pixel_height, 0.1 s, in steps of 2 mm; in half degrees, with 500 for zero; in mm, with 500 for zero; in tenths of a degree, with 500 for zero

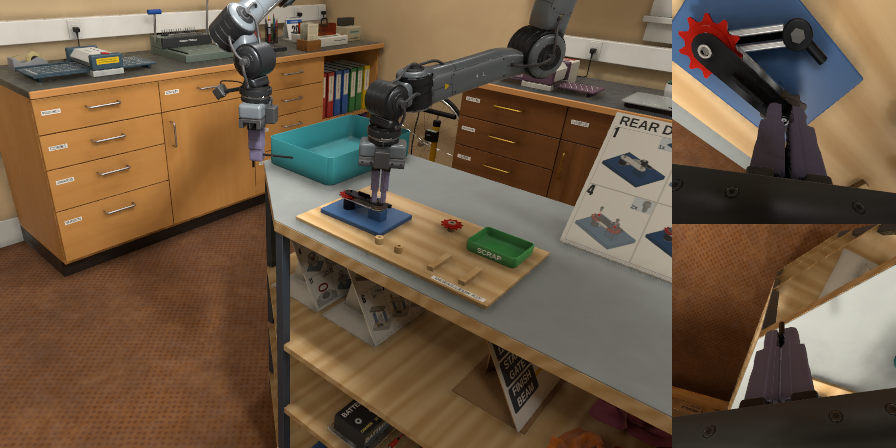R -162 417 1143, -1 100 0, 17 1 99, 4. L 112 468 1054, 0 100 0, 99 0 -11, 8. Base. Camera 1409, 2 46 89, 100 -4 0

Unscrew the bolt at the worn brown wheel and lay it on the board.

R256153496500500500496 L377194471500445500492 B500500500
